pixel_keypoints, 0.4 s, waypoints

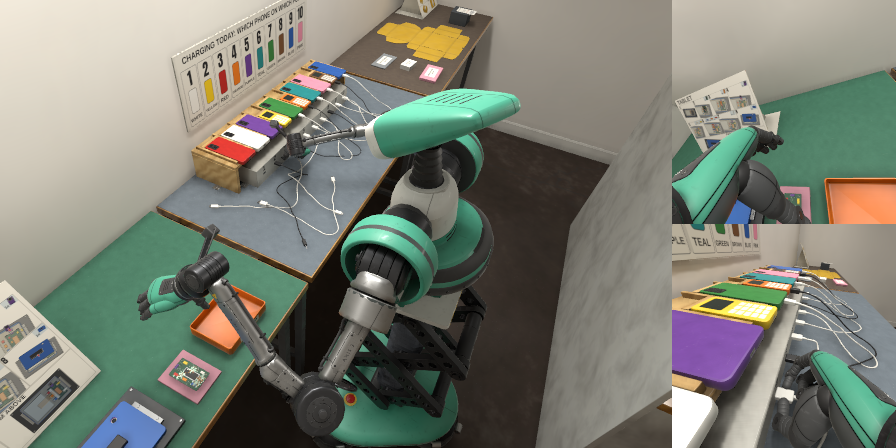R -184 -261 1609, -49 37 79, 53 -60 61, 4, tips 17 34 106, 19 60 108, 7 45 62, -10 44 55, -22 42 51. L -347 175 932, -6 56 83, 100 7 2, 96, tips 15 12 123, 21 -106 124, 4 -106 125, -13 -107 122, -28 -104 102. Base. Camera 1014, 6 -70 -72

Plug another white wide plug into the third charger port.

R464371500448399498454393502t500496501i498503500m500500500r500500500l501499501 L326580501368620501316615501 B500500500
